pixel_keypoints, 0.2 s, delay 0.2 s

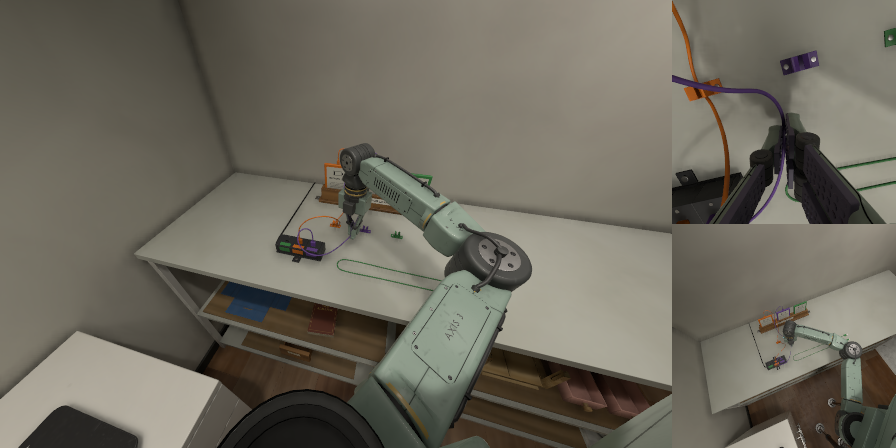R 55 22 726, 0 76 65, 87 33 -38, 3. Base. Head -20 41. Camera 542, 0 -75 -66

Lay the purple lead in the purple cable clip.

R531458498526504494530506503 B500500500 E500500
